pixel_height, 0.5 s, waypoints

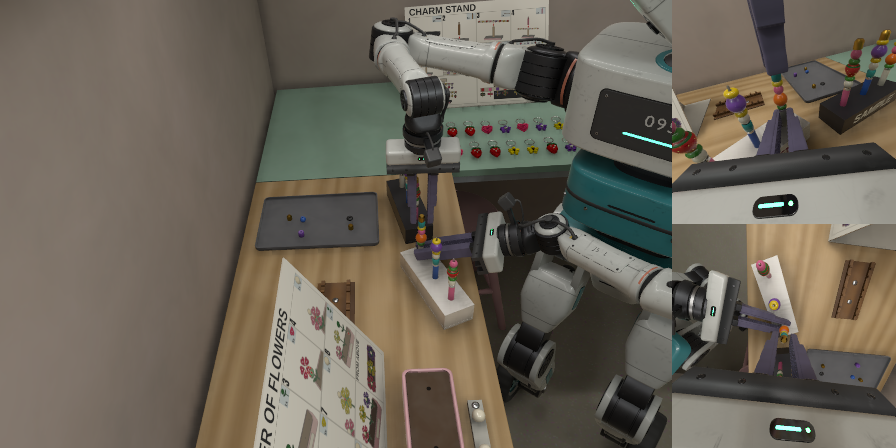R 106 703 813, 0 100 0, -100 0 8, 21. L 108 799 812, -90 35 27, 29 0 96, 11. Base. Camera 864, -6 66 75, 100 9 0

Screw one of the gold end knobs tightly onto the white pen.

R421215161500500500483 L421250064499500500494 B500500500
